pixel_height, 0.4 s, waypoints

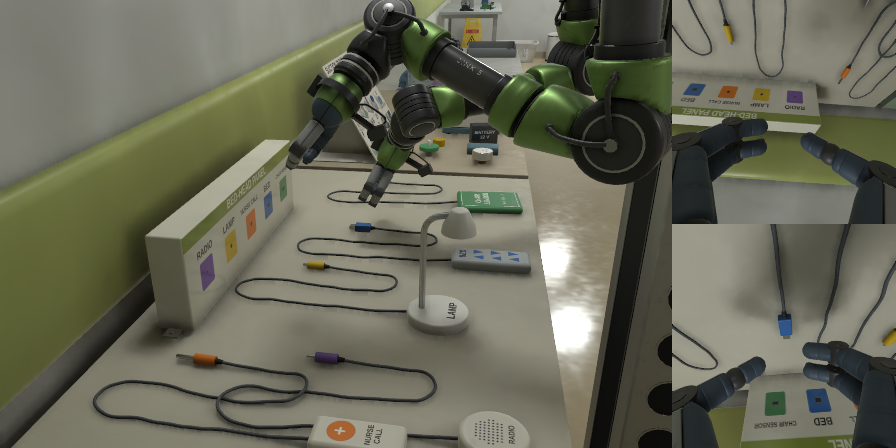R 55 452 1193, -44 89 10, -23 -1 -97, 36, tips 0 -27 129, 12 26 131, -12 26 131. L -70 273 879, -57 81 15, -25 0 -97, 32, tips 0 25 130, 12 -24 131, -12 -24 131. Base. Camera 523, -1 39 92, 100 3 0

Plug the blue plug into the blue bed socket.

R364230001487498462501t500500500i500500499m500500499 L292162250t500500500i500500500m500500500 B500500500
